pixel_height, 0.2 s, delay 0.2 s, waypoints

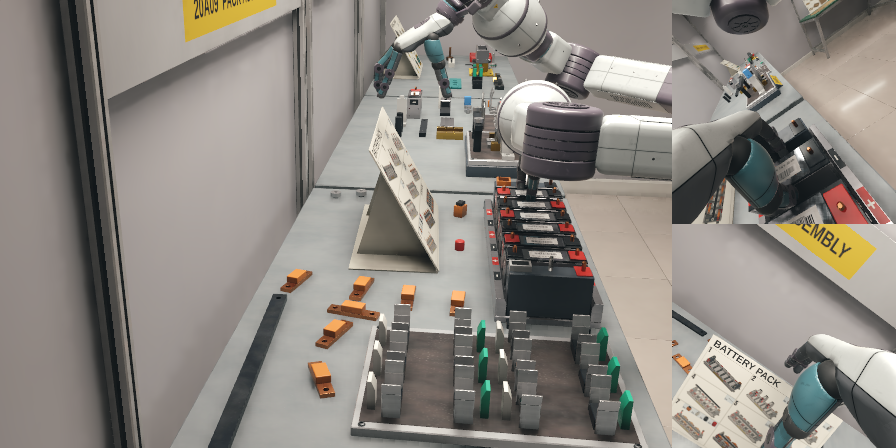R 171 327 1708, 0 100 0, -100 0 8, 119, tips 21 -14 152, 30 130 154, 6 130 155. L 452 570 1731, -1 100 2, -15 1 -99, 46, tips 22 -25 153, 30 -91 155, 5 -92 155. Base. Camera 660, 0 35 94, 100 0 0

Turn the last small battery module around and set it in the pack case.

R413089335500500500500t500500500i500500500m500500500 L529190091500500500502t501501500i500499500m500499500
